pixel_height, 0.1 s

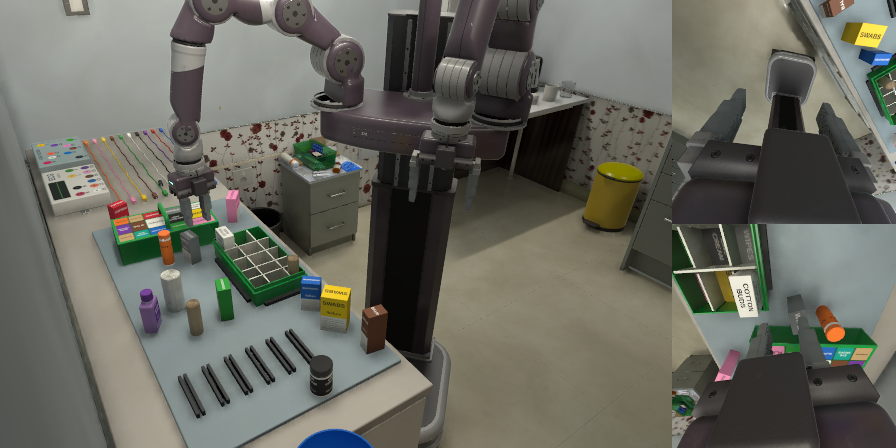R -324 585 1020, 1 100 0, -75 1 -66, 36. L 208 419 824, 0 100 0, -96 0 28, 94. Base. Camera 718, 1 50 86, 100 -2 0

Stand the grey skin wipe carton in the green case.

R186219127500494501500 L439197299500500500500 B500500500
